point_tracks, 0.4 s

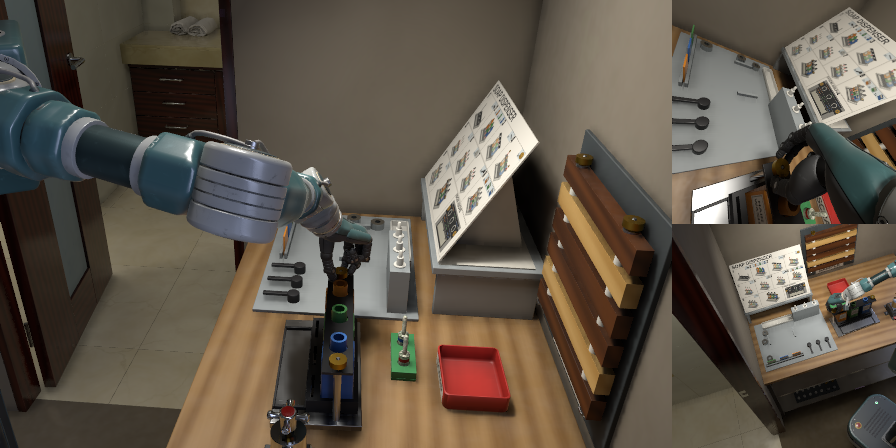R 8 87 1132, -2 88 47, 69 -33 65, 24, tips 15 28 125, 24 67 126, 6 67 126, -10 40 66, -21 39 59. Base. Camera 750, 2 -88 -47
0: (340.7, 212.4, 1.075)
1: (331.0, 274.2, 1.117)
2: (347.1, 265.2, 1.146)
3: (0.015, 0.028, 0.125)
4: (0.024, 0.067, 0.126)
5: (0.006, 0.067, 0.126)
6: (-0.010, 0.040, 0.066)
7: (-0.021, 0.039, 0.059)
base: (0.000, 0.000, 0.000)

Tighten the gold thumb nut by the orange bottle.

0: (341.2, 212.4, 1.076)
1: (333.7, 271.5, 1.126)
2: (344.9, 268.0, 1.138)
3: (0.016, 0.047, 0.118)
4: (0.022, 0.056, 0.122)
5: (0.005, 0.056, 0.122)
6: (-0.010, 0.040, 0.063)
7: (-0.021, 0.039, 0.057)
